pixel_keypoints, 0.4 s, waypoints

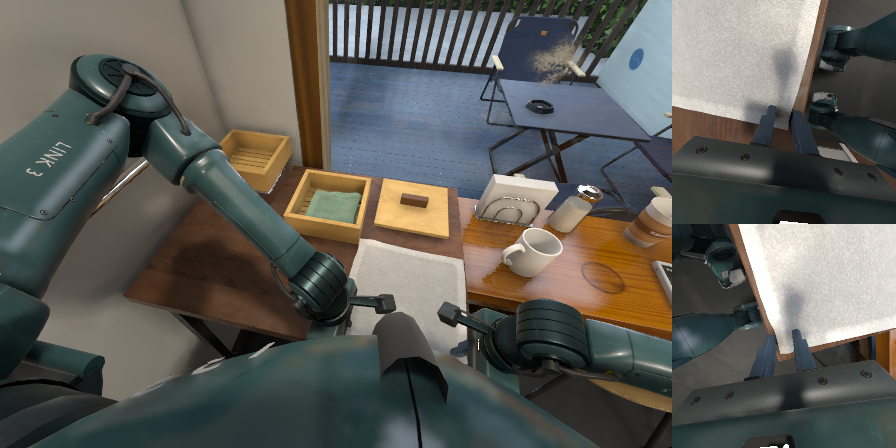R 216 244 479, -14 57 81, 29 -76 58, 24. L 14 203 515, 18 62 77, -30 78 -55, 23. Base. Head 11 49. Camera 536, 0 -66 -75

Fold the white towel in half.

R662674523620709528621686506 L497612520506658527509638507 B500500500 E501500
